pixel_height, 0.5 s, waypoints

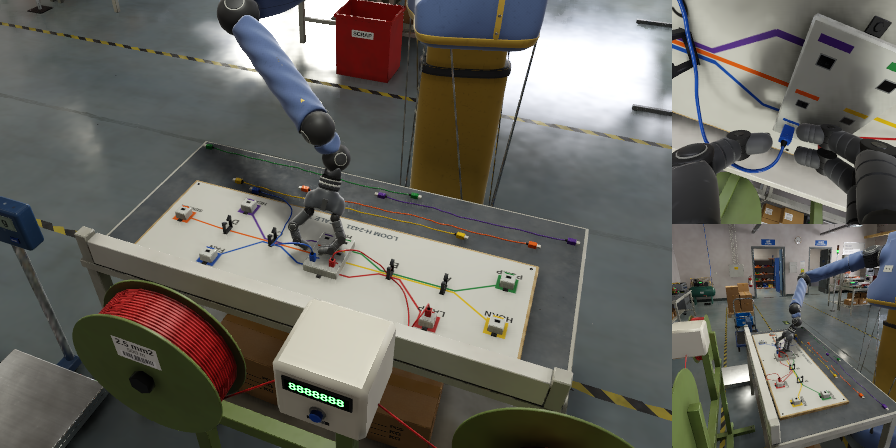R -68 1112 1205, -25 83 -50, 97 19 -16, 26, tips 0 -25 159, 15 23 160, -15 23 160. Base. Camera 1184, 0 64 76, 100 0 0

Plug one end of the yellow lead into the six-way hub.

R314219131508494503552t500474517i500527518m500528518 B500500500
